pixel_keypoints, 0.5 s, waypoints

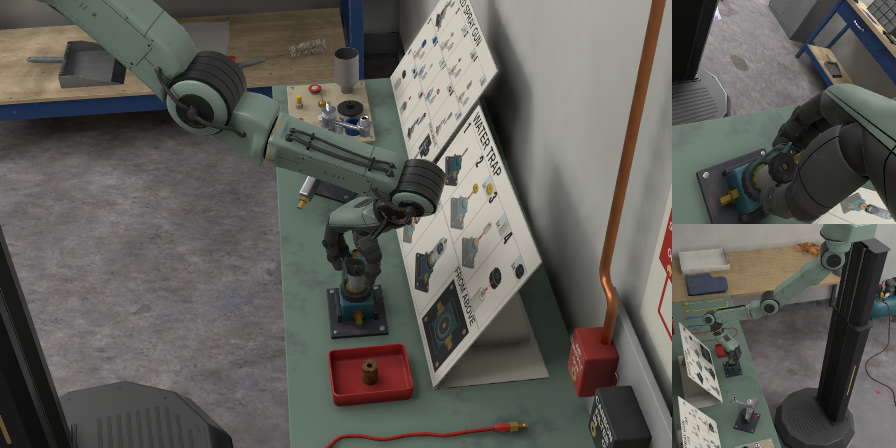R 33 74 1636, 3 76 64, -67 -46 58, 44, tips 19 23 149, 31 86 150, 8 87 150, -14 48 80. Camera 1226, -3 -76 -65

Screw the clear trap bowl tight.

R518483500520578501518550500t502522495i499489497m500489497r500500494
